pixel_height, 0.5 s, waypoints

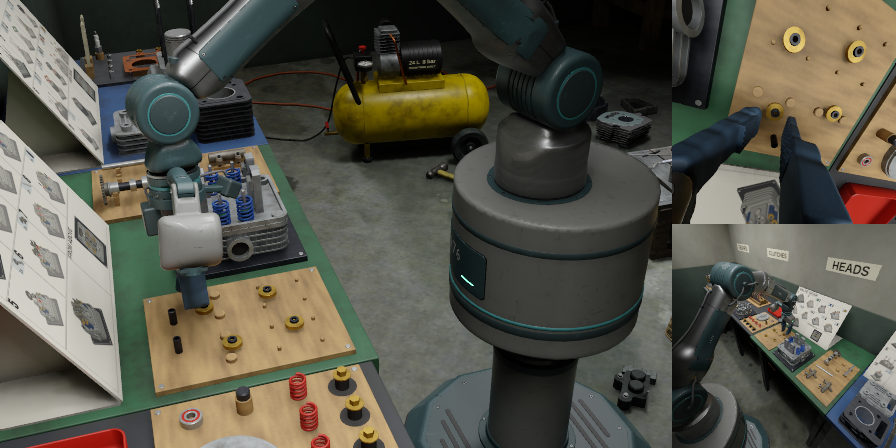R -205 600 841, 5 99 -15, 34 -16 -93, 29. Base. Camera 635, -2 51 86, 100 4 0

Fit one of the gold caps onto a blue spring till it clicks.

R197311012 B500500500
